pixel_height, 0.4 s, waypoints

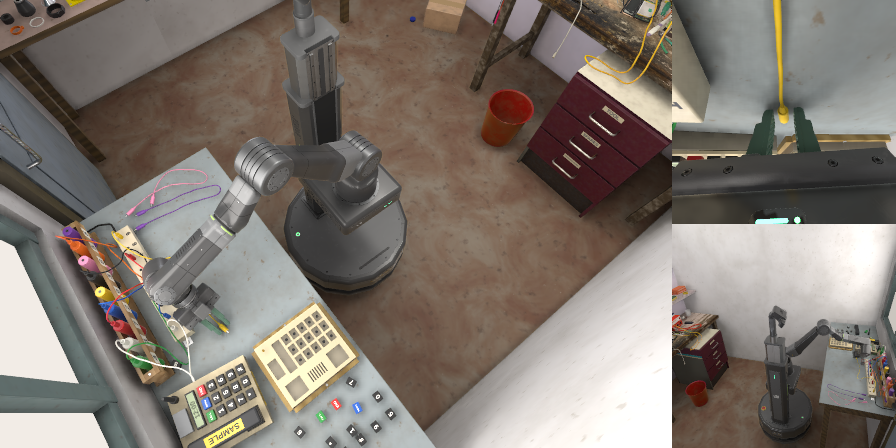R -334 1138 216, 49 79 -38, 61 0 79, 21. Base. Camera 1155, -2 91 41, 100 2 0

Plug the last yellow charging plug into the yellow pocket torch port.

R220325016500501500479 B500500500
